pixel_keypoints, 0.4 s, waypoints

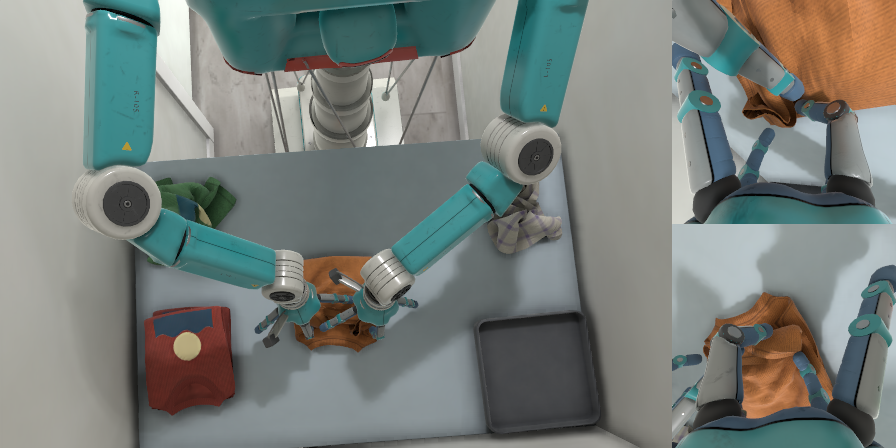R -60 183 1075, 13 46 88, -28 -83 47, 36, tips 0 -25 123, 95 0 110, 0 24 123, -94 0 110. L 66 185 1076, -9 47 88, -28 -86 43, 36, tips 0 25 123, 94 0 110, 0 -25 123, -94 0 110. Base. Camera 1932, 0 -13 -99

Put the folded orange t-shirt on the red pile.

R454641492470703477463669483t500502500i501500499m500500500r499500499 L539643490528671482535707476t500499500i502500498m500500500r498500498 B500500500
